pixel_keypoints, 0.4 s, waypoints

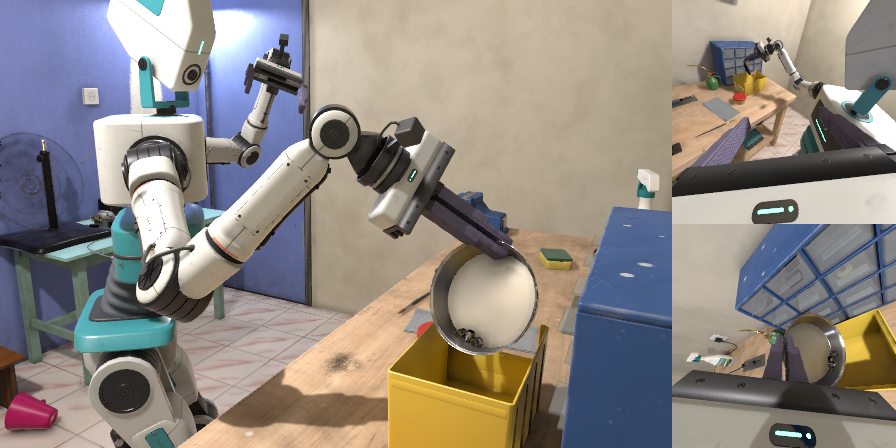R 210 28 701, 82 55 17, -49 82 -29, 6. L -149 -311 1329, 6 59 -80, -91 -29 -29, 128. Camera 449, 0 -97 -24

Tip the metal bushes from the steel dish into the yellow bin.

R569484472654521475650543484 L440283500
